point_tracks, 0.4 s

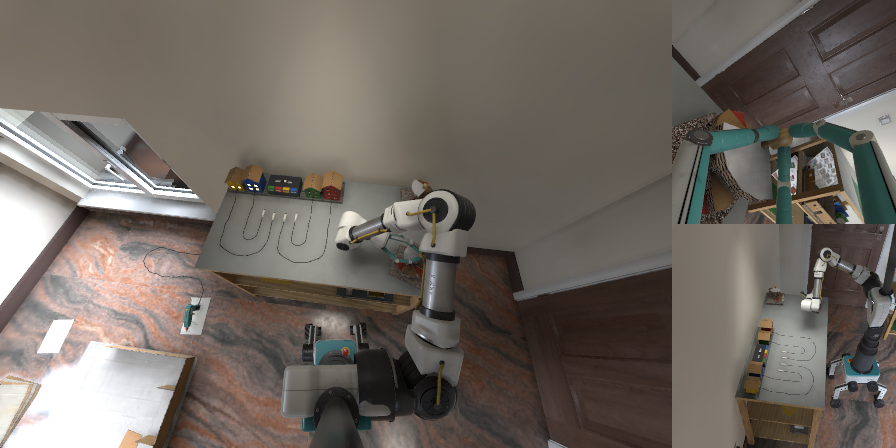R 318 113 847, 92 39 8, -16 54 -83, 14, tips 0 -12 198, 12 6 199, -12 7 199. Base. Camera 965, 0 -46 -89
0: (390.5, 240.8, 0.838)
1: (418.4, 250.1, 0.861)
2: (419.7, 256.0, 0.833)
3: (0.000, -0.012, 0.198)
4: (0.012, 0.006, 0.199)
5: (-0.012, 0.007, 0.199)
base: (0.000, 0.000, 0.000)

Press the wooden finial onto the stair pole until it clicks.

0: (390.0, 241.8, 0.846)
1: (417.6, 251.2, 0.868)
2: (418.8, 256.4, 0.843)
3: (0.000, 0.006, 0.191)
4: (-0.011, -0.008, 0.188)
5: (0.011, -0.011, 0.187)
